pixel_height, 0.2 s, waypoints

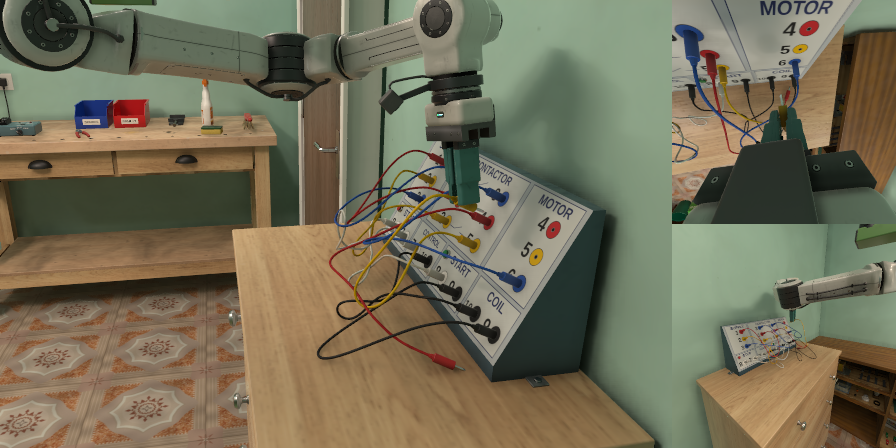R 172 218 739, 13 98 -15, 31 -18 -93, 12. Base. Camera 451, 0 33 94, 100 -1 0

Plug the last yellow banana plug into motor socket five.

R495208222499500499494 B500500500
